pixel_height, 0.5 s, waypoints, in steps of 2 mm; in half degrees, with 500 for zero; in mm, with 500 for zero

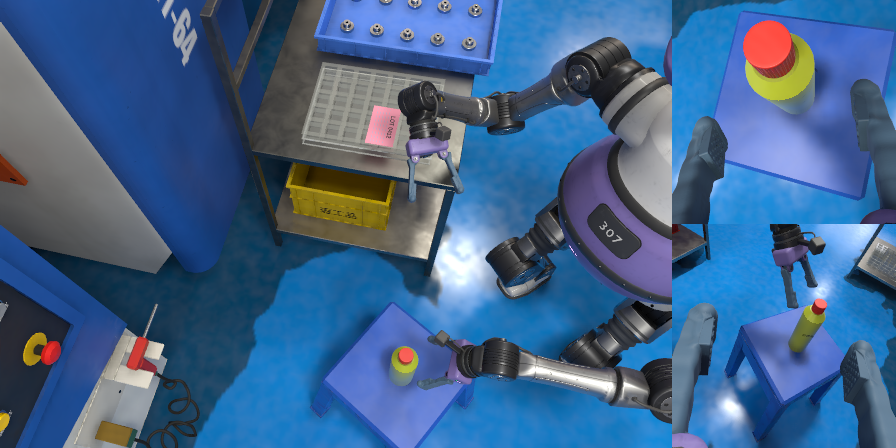R 175 1100 623, 16 42 -89, -98 0 -18, 92. L 163 1324 300, -58 80 17, 29 0 96, 92. Camera 1989, -4 89 45, 100 4 0

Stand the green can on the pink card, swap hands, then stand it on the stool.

R435191444500500500500 L444363344500500499500
